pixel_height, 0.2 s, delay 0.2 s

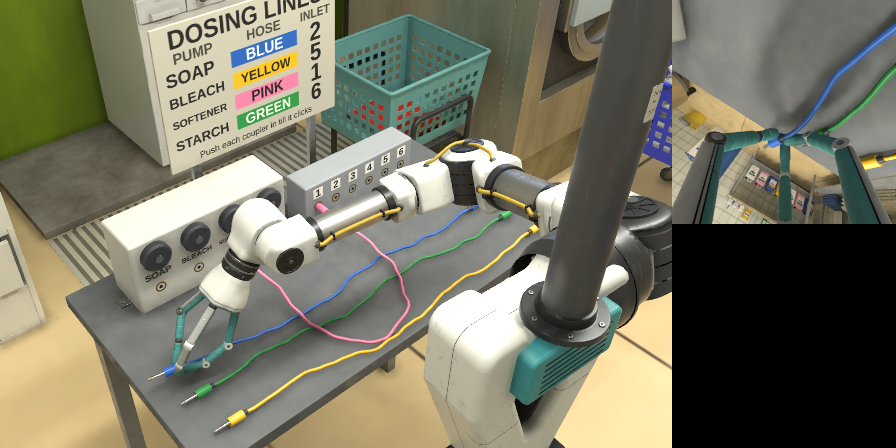R -263 984 815, -50 80 -34, 65 9 -76, 8, tips 0 -15 198, 1 6 196, -8 6 199. Base. Camera 1024, 0 63 78, 100 0 0

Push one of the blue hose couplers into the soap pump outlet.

R180365044500500500507t500521493i485486492m524485488 B500500500
